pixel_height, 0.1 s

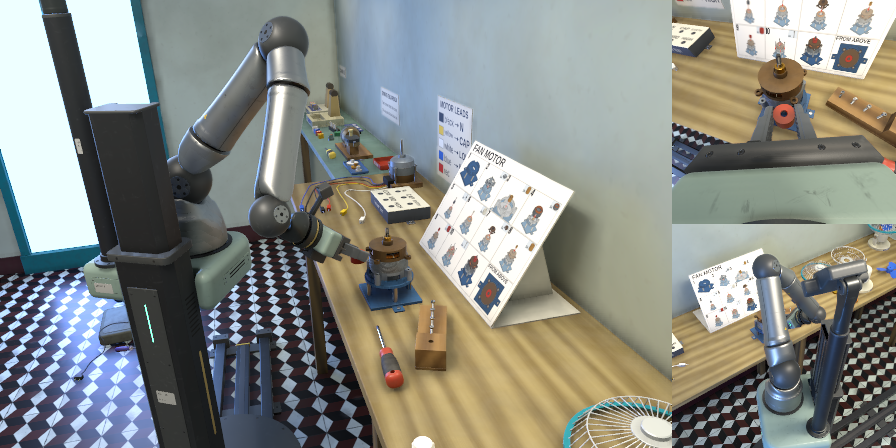R 11 482 1021, 69 58 44, 53 0 -85, 29. Base. Camera 610, -2 38 93, 100 7 0

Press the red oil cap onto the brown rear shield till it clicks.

R356230176500501500491
